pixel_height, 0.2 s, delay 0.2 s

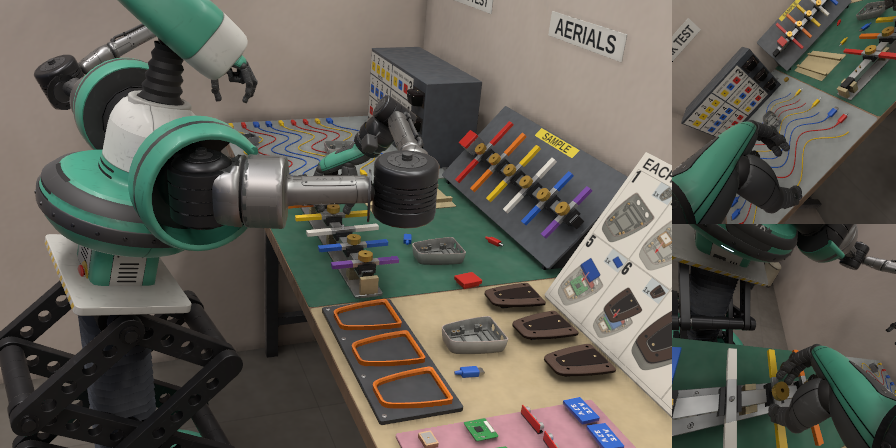R 18 594 1358, 0 100 0, -95 0 30, 34, tips 15 22 125, 24 71 126, 7 71 125, -10 40 66, -22 39 60. L -237 497 1784, 0 100 1, -100 0 -5, 50, tips 15 -14 125, 24 -79 125, 7 -80 125, -10 -40 66, -21 -39 59. Base. Camera 670, 1 42 91, 100 -4 0

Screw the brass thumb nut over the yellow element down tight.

R333205075500391500500t500500500i500501500m500501500r500500500l500500500 L231095173500500500499t500501500m500500500r500500500l500500500 B500500500
